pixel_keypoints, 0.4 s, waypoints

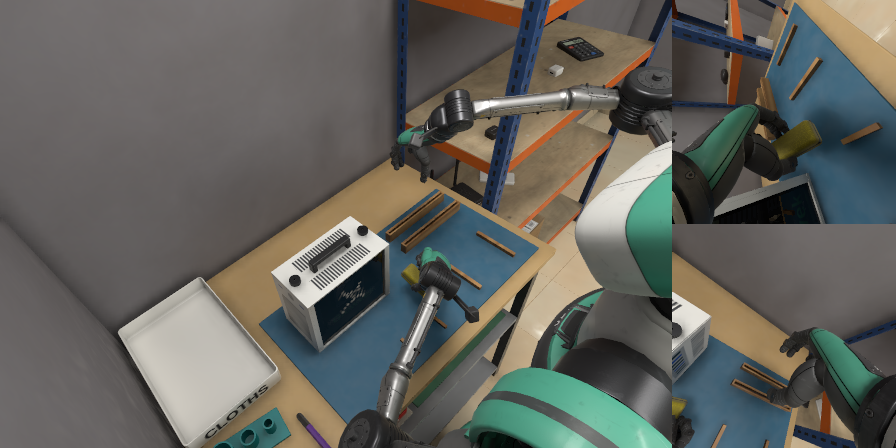R 179 -128 1025, 10 69 71, -65 -49 58, 62, tips 15 8 124, 24 85 126, 7 85 125, -10 41 66, -22 39 59. L 208 137 1053, -35 39 85, -62 58 -52, 34, tips 15 -21 124, 24 -69 125, 6 -70 125, -10 -42 56, -22 -42 51. Base. Camera 957, -10 -69 -72

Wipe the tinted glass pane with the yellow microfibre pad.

R574355499585429502562409498t500500500i500500500m500500500r500500500l500500500 L616606466569600464580587458t501483496i499508498m500508498r500501501l501501501 B500500500
